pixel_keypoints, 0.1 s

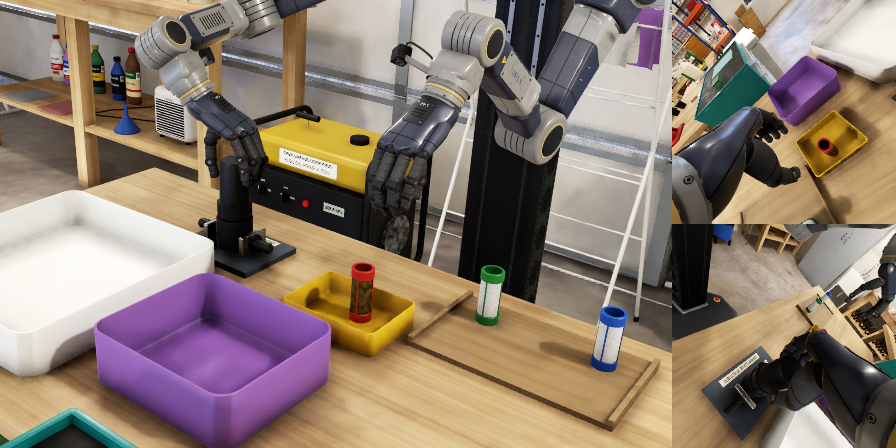R -170 -85 1371, -4 91 40, 96 16 -25, 54, tips 15 12 125, 21 81 126, 4 81 126, -13 81 121, -27 84 109. L 86 -38 1133, -5 91 41, 70 -26 67, 56, tips 15 -11 125, 21 -83 126, 3 -82 126, -13 -83 122, -27 -84 109. Base. Camera 1429, 5 -91 -41

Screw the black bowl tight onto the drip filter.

R396318499377424488418422510t500500500i500500500m500500500r500500500l500500500 L568332500579447502542468499t500500500l500500500
